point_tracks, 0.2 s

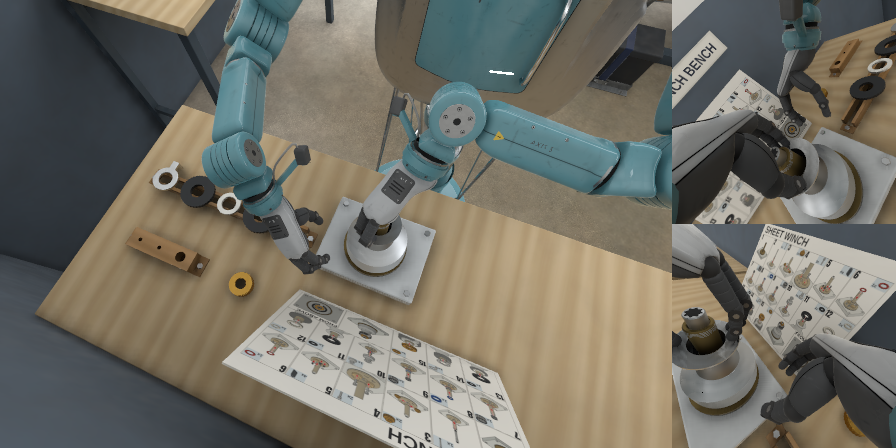R -30 29 635, 47 10 88, 11 98 -17, 55, tips 15 12 125, 22 82 126, 5 82 126. L 75 -5 588, 3 37 93, 68 -69 25, 48, tips 15 -15 124, 21 -78 125, 4 -78 124. Base. Camera 725, -4 -36 -93
0: (279.6, 233.5, 0.530)
1: (316.8, 218.8, 0.642)
2: (320.8, 258.3, 0.629)
3: (0.015, 0.012, 0.125)
4: (0.022, 0.082, 0.126)
5: (0.005, 0.082, 0.126)
10: (386.3, 187.9, 0.477)
11: (390.8, 206.6, 0.597)
12: (365.7, 233.6, 0.580)
13: (0.015, -0.015, 0.124)
14: (0.021, -0.078, 0.125)
15: (0.004, -0.078, 0.124)
base: (0.000, 0.000, 0.000)

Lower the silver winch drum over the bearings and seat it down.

0: (279.2, 234.1, 0.530)
1: (316.5, 219.2, 0.642)
2: (320.5, 258.8, 0.629)
3: (0.015, 0.011, 0.125)
10: (385.1, 193.4, 0.491)
11: (391.0, 209.5, 0.611)
12: (365.9, 236.4, 0.595)
14: (0.021, -0.079, 0.126)
15: (0.004, -0.080, 0.126)
